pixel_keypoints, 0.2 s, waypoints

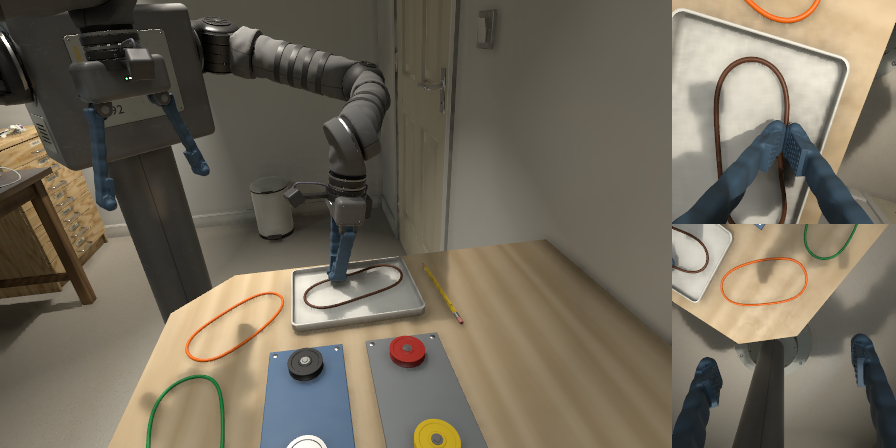R -252 -58 535, 9 89 46, -63 40 -66, 124. L 2 90 706, -9 90 42, -21 -43 88, 0. Camera 428, -9 -89 -46

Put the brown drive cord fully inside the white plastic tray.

L507486505
